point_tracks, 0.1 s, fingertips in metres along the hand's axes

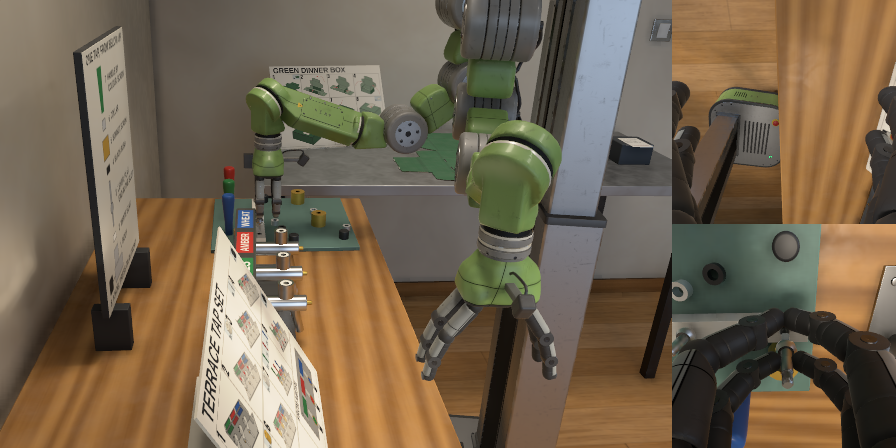R -155 -30 1486, -5 92 39, 15 39 -91, 0, tips 18 -6 146, 18 7 146, -18 12 147, -18 -9 147. L 183 168 803, -4 92 39, -100 -1 -8, 126, tips 18 74 147, 18 -74 147, -18 -74 147, -18 74 147. Base. Camera 648, 4 -92 -39
0: (266.9, 159.2, 1.439)
1: (266.3, 208.3, 1.495)
2: (266.8, 211.6, 1.477)
3 thumb: (0.018, -0.006, 0.146)
4 index: (0.018, 0.007, 0.146)
5 middle: (-0.018, 0.012, 0.147)
6 ring: (-0.018, -0.009, 0.147)
10: (498.3, 272.8, 0.756)
11: (425.8, 360.3, 0.796)
12: (542.4, 359.7, 0.809)
13 thumb: (0.018, 0.074, 0.147)
14 index: (0.018, -0.074, 0.147)
15 middle: (-0.018, -0.074, 0.147)
16 ring: (-0.018, 0.074, 0.147)
base: (0.000, 0.000, 0.000)

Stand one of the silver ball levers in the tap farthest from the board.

0: (266.6, 158.3, 1.438)
1: (266.2, 207.4, 1.494)
2: (266.6, 210.7, 1.475)
3 thumb: (0.018, -0.004, 0.145)
4 index: (0.018, 0.003, 0.144)
5 middle: (-0.018, 0.006, 0.145)
6 ring: (-0.018, -0.003, 0.145)
10: (498.2, 272.9, 0.756)
11: (425.6, 360.5, 0.796)
12: (542.3, 359.8, 0.809)
